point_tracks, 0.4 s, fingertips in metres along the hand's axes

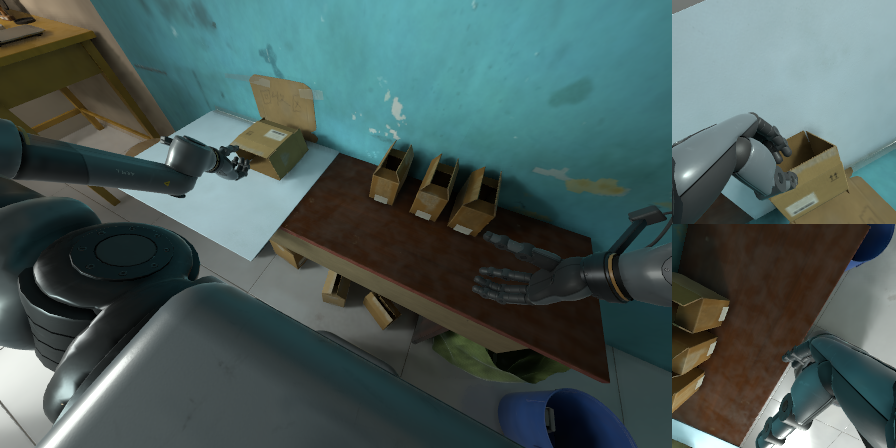R 291 67 429, -71 -26 65, 30 72 62, 96, tips 17 -13 122, 29 105 124, 6 107 125, -18 107 121. L -316 -220 712, 21 -69 69, 11 -69 -72, 22, tips 17 -27 124, 25 -66 124, 6 -66 124, -14 -66 121. Camera 1137, 0 -57 -82
0: (575.6, 286.1, 0.351)
1: (491.0, 237.4, 0.393)
2: (483.8, 275.5, 0.465)
3 thumb: (0.017, -0.013, 0.122)
4 index: (0.029, 0.105, 0.124)
5 middle: (0.006, 0.107, 0.125)
6 ring: (-0.018, 0.107, 0.121)
10: (213.5, 174.4, 0.629)
11: (234.1, 147.8, 0.697)
12: (236.9, 159.9, 0.727)
13 thumb: (0.017, -0.027, 0.124)
14 index: (0.025, -0.066, 0.124)
15 middle: (0.006, -0.066, 0.124)
16 ring: (-0.014, -0.066, 0.121)

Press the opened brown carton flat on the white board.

0: (575.6, 286.1, 0.351)
1: (491.1, 237.4, 0.393)
2: (483.9, 275.5, 0.465)
4 index: (0.029, 0.107, 0.124)
6 ring: (-0.018, 0.106, 0.121)
10: (211.8, 163.4, 0.597)
11: (234.1, 142.4, 0.681)
12: (236.5, 156.0, 0.706)
16 ring: (-0.015, -0.067, 0.121)
